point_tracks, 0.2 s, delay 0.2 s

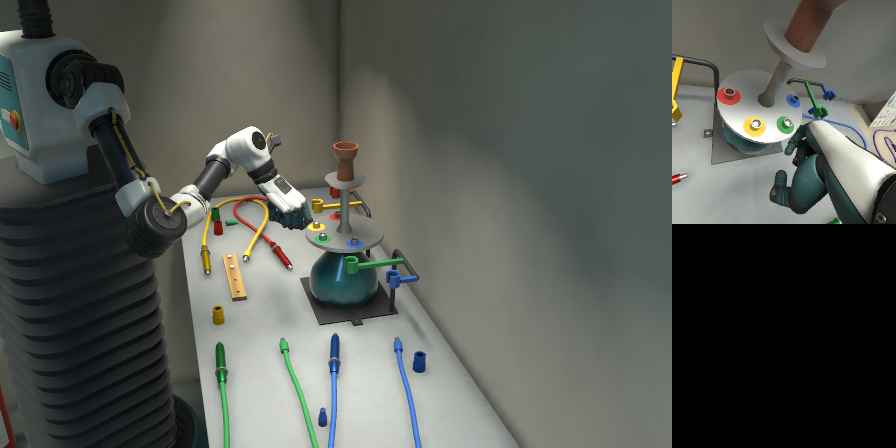R -113 9 1585, -9 82 57, 91 29 -29, 13, tips 18 27 106, 17 67 107, 6 44 74, -10 40 66, -22 40 58. Base. Camera 922, 1 -90 -44
0: (289.7, 183.6, 1.517)
1: (281.1, 224.7, 1.589)
2: (293.5, 228.9, 1.580)
3: (0.018, 0.027, 0.106)
4: (0.017, 0.067, 0.107)
5: (0.006, 0.044, 0.074)
6: (-0.010, 0.040, 0.066)
7: (-0.022, 0.040, 0.058)
base: (0.000, 0.000, 0.000)

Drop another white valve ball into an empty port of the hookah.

0: (282.1, 189.0, 1.555)
1: (263.2, 231.2, 1.605)
2: (276.6, 234.8, 1.609)
5: (0.006, 0.044, 0.075)
7: (-0.021, 0.039, 0.060)
